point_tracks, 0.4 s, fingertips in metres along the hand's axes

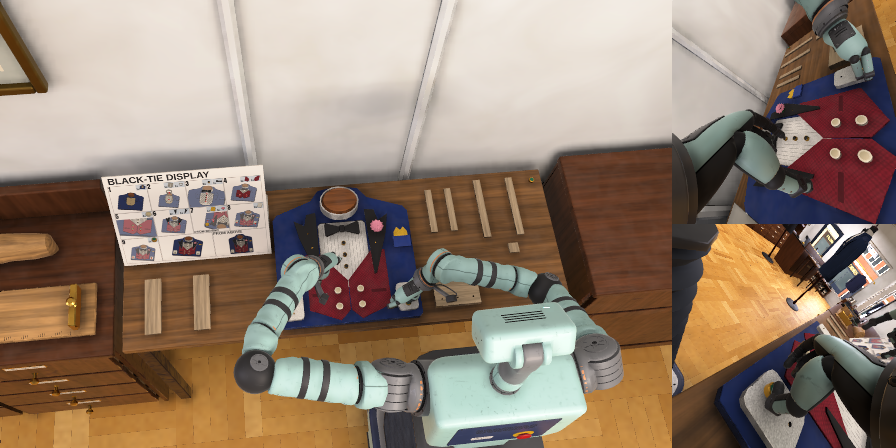R 183 223 1946, -6 42 91, -93 30 -20, 14, tips 14 21 89, 14 59 91, 6 37 63. L -21 129 1867, -3 41 91, -63 70 -33, 44, tips 13 -1 104, 13 -78 105, 5 -36 62. Base. Camera 2761, 3 -40 -91
0: (407.3, 288.7, 1.837)
1: (406.2, 301.1, 1.949)
2: (395.1, 305.1, 1.942)
3 thumb: (0.014, 0.021, 0.089)
4 index: (0.014, 0.059, 0.091)
5 middle: (0.006, 0.037, 0.063)
10: (328.2, 255.0, 1.757)
11: (319.5, 280.1, 1.856)
12: (334.7, 262.8, 1.877)
13 thumb: (0.013, -0.001, 0.104)
14 index: (0.013, -0.078, 0.105)
15 middle: (0.005, -0.036, 0.062)
base: (0.000, 0.000, 0.000)

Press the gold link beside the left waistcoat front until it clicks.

0: (407.1, 289.9, 1.848)
1: (406.2, 302.3, 1.960)
2: (394.4, 306.5, 1.952)
3 thumb: (0.014, 0.019, 0.092)
4 index: (0.014, 0.059, 0.092)
5 middle: (0.006, 0.037, 0.062)
10: (328.0, 254.9, 1.758)
11: (319.2, 280.0, 1.857)
12: (334.6, 262.7, 1.878)
